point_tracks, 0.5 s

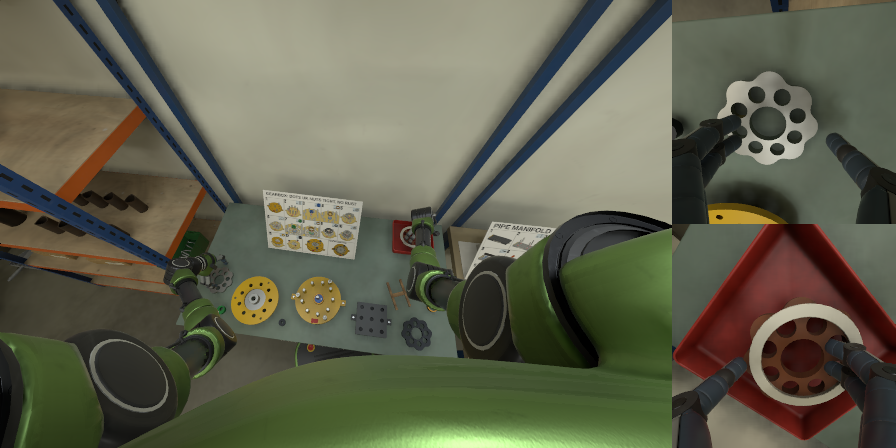R 385 48 1088, -2 51 86, -76 56 -35, 79, tips 0 -47 144, 12 49 146, -12 49 146. L -516 219 989, 0 51 86, 29 -83 49, 88, tips 0 53 146, 12 -52 147, -12 -52 147. Base. Head -11 60. Camera 1827, 0 -50 -87
0: (423.2, 220.0, 0.985)
1: (420.6, 227.2, 1.105)
2: (407.7, 238.8, 1.071)
3: (0.000, -0.047, 0.144)
4: (0.012, 0.049, 0.146)
5: (-0.012, 0.049, 0.146)
10: (204.5, 263.0, 0.886)
11: (224.5, 261.5, 1.015)
12: (211.3, 284.3, 0.963)
13: (0.000, 0.053, 0.146)
14: (0.012, -0.052, 0.147)
15: (-0.012, -0.052, 0.147)
base: (0.000, 0.000, 0.000)
head: (-0.186, 1.050)

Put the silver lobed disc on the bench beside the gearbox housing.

0: (421.8, 222.5, 1.000)
1: (418.7, 230.4, 1.118)
2: (407.9, 240.1, 1.088)
3: (0.000, -0.006, 0.135)
4: (0.012, 0.014, 0.141)
5: (-0.012, 0.014, 0.141)
10: (207.4, 265.2, 0.910)
11: (226.6, 263.5, 1.039)
12: (213.8, 285.8, 0.987)
